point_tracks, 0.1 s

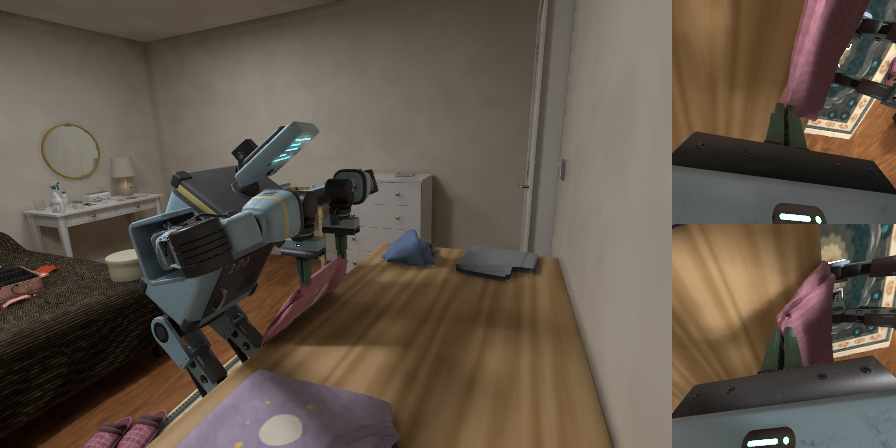R -83 152 993, 4 97 24, -90 -7 43, 4. L 19 97 1186, 5 97 24, -90 -6 42, 3. Base. Camera 1333, -4 -97 -24
0: (301.1, 236.5, 0.965)
1: (308.0, 280.3, 0.988)
2: (300.3, 279.1, 0.999)
10: (339.3, 216.8, 1.158)
11: (337.6, 253.1, 1.191)
12: (344.3, 253.8, 1.181)
base: (0.000, 0.000, 0.000)

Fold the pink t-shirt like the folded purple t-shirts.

0: (301.1, 236.4, 0.965)
1: (307.3, 280.1, 0.989)
2: (300.8, 279.1, 0.998)
10: (339.2, 216.6, 1.158)
11: (337.9, 253.0, 1.190)
12: (343.8, 253.6, 1.182)
